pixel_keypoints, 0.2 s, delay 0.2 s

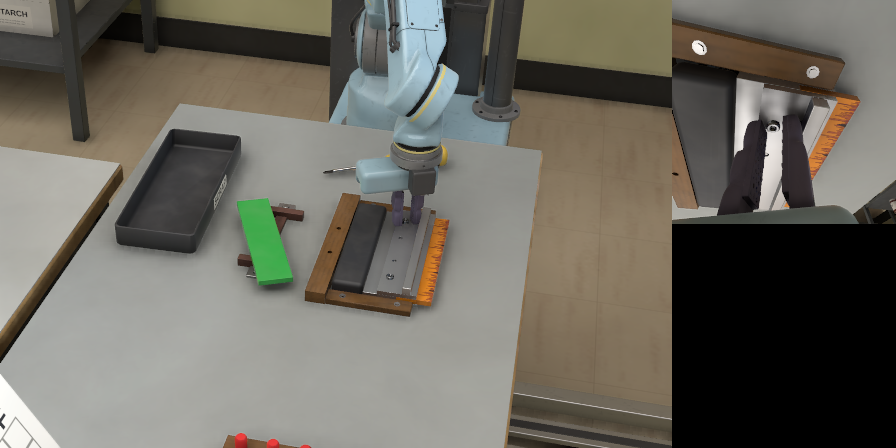R 104 -13 1546, -2 82 57, 97 -11 20, 14. Camera 903, 3 -82 -57

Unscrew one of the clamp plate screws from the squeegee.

R579377497563481505583495489
